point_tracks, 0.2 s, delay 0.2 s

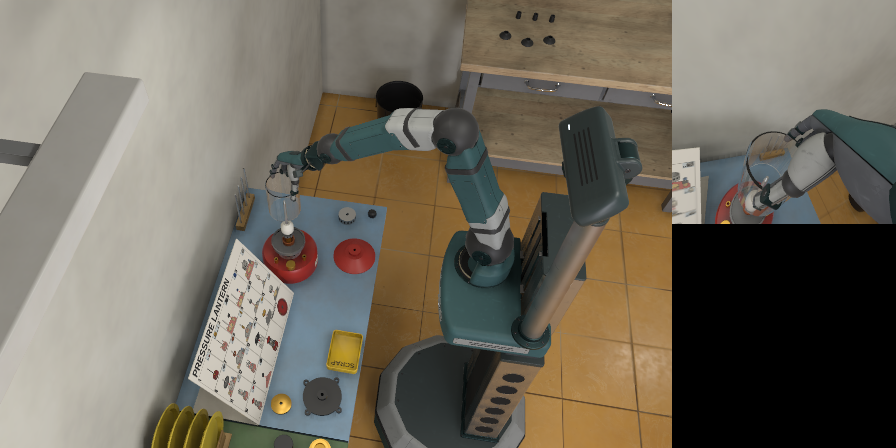R -145 -107 1768, -27 71 65, -61 -65 46, 60, tips 15 -4 125, 15 97 126, 6 45 62. Base. Camera 1763, 0 -58 -81
0: (291.8, 149.5, 1.691)
1: (290.3, 193.1, 1.750)
2: (273.6, 175.1, 1.787)
3: (0.015, -0.004, 0.125)
4: (0.015, 0.097, 0.126)
5: (0.006, 0.045, 0.062)
base: (0.000, 0.000, 0.000)

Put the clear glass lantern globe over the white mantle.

0: (293.6, 169.6, 1.757)
1: (290.4, 209.3, 1.819)
2: (277.4, 194.9, 1.849)
3: (0.016, 0.016, 0.126)
4: (0.016, 0.078, 0.128)
